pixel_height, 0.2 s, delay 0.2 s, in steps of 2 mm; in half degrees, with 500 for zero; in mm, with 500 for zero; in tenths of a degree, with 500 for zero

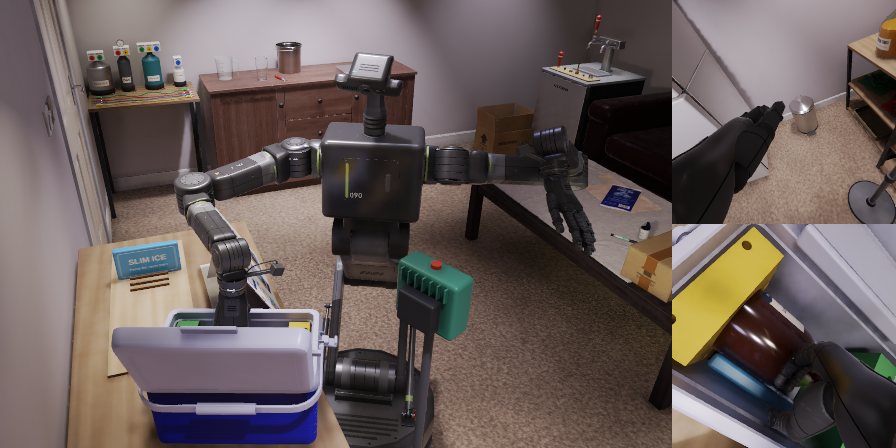R -219 882 1043, -3 87 50, -1 50 -87, 26, tips 15 25 124, 23 65 125, 6 66 124, -10 42 58, -22 41 53. L 484 656 1112, -28 95 -13, -44 -1 90, 29, tips 55 -104 74, 26 -143 97, 4 -153 102, -17 -145 98, -40 -123 85. Base. Camera 1817, 0 49 87, 100 0 0

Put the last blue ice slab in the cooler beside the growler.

R240321487492500500502t500500500i500502501m500500500r500500502l500500503 L544236581500500500501t500500500i500500500m500499499r500500500l500500501
